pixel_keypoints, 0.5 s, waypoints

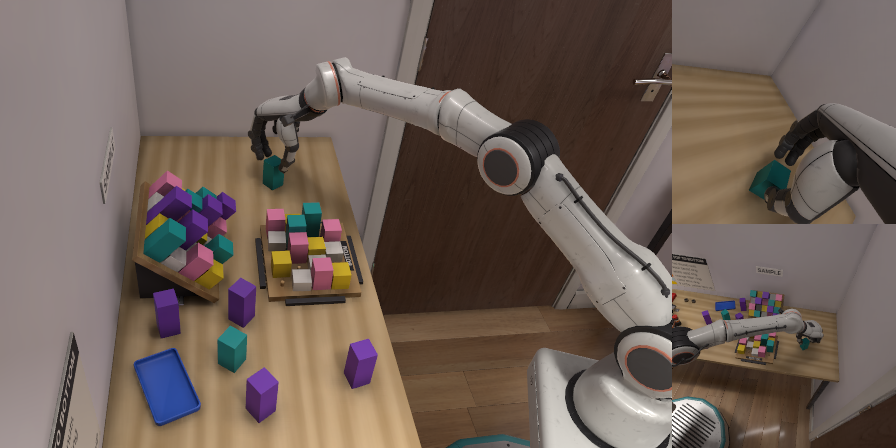R -146 -155 1391, -14 73 67, -72 -54 44, 46, tips 22 33 176, 34 100 178, 9 100 178, -14 57 94, -30 56 84. Base. Camera 892, 12 -74 -66

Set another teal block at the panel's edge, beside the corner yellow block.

R441342506445415508430398504t499506500i500490500m500490500r500500500l500500500 B500500500
